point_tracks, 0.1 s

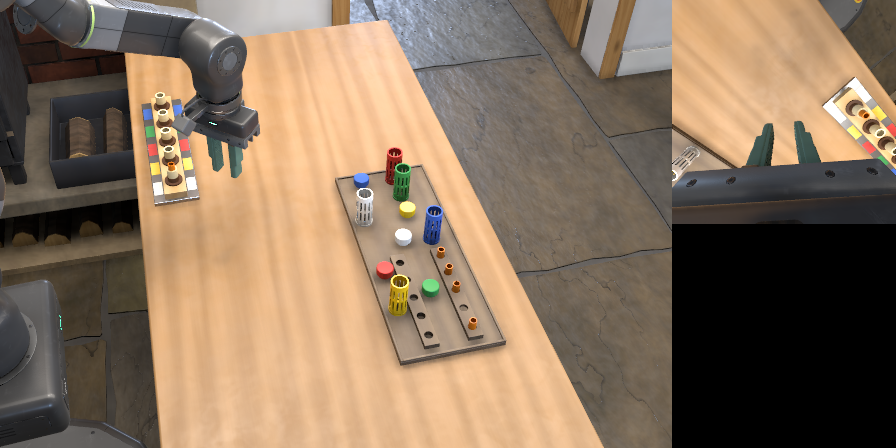R -181 -96 1394, -1 70 71, -89 -33 32, 25. Base. Camera 1040, 0 -71 -71
0: (219.7, 107.0, 1.309)
1: (237.5, 169.1, 1.387)
2: (214.6, 160.7, 1.401)
base: (0.000, 0.000, 0.000)

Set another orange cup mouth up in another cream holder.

0: (247.0, 117.3, 1.287)
1: (264.0, 179.9, 1.365)
2: (240.4, 171.4, 1.380)
